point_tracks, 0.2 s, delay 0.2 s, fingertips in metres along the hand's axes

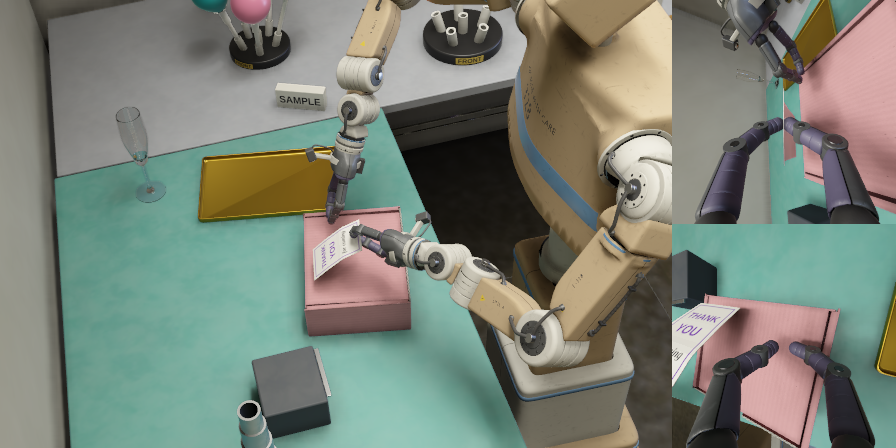R -10 -21 2050, -24 90 36, -16 -41 90, 11, tips 0 -14 146, 0 14 147. L 43 26 1918, -68 -18 71, 53 55 64, 0, tips 0 6 145, 0 -7 146. Base. Camera 1628, -7 -67 -73
0: (343.9, 160.8, 2.006)
1: (331.2, 216.2, 2.036)
2: (329.0, 210.3, 2.064)
3 thumb: (0.000, -0.014, 0.146)
4 index: (0.000, 0.014, 0.147)
10: (401.0, 248.2, 1.832)
11: (359.5, 238.7, 1.924)
12: (354.3, 233.2, 1.911)
13 thumb: (0.000, 0.006, 0.145)
14 index: (0.000, -0.007, 0.146)
base: (0.000, 0.000, 0.000)

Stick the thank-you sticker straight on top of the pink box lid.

0: (343.9, 160.7, 2.007)
1: (331.2, 216.1, 2.036)
2: (328.9, 210.2, 2.064)
10: (404.7, 233.9, 1.858)
11: (364.8, 224.3, 1.952)
12: (359.7, 218.6, 1.939)
13 thumb: (0.000, 0.004, 0.144)
14 index: (0.000, -0.001, 0.143)
